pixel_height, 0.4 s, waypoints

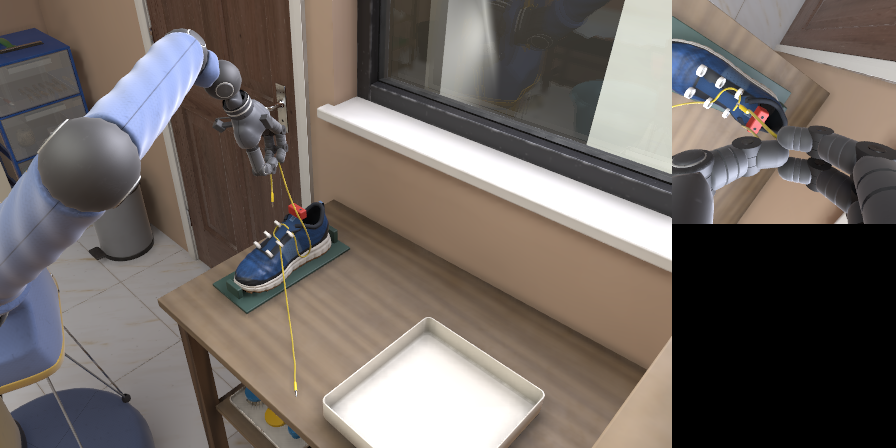R -153 679 1175, 31 90 31, 21 -38 90, 0, tips 0 -7 158, 15 3 159, -15 6 159. Base. Camera 961, -1 59 81, 100 2 0

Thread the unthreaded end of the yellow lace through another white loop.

R260157273493469489501t500505497i500495497m500497498 B500500500
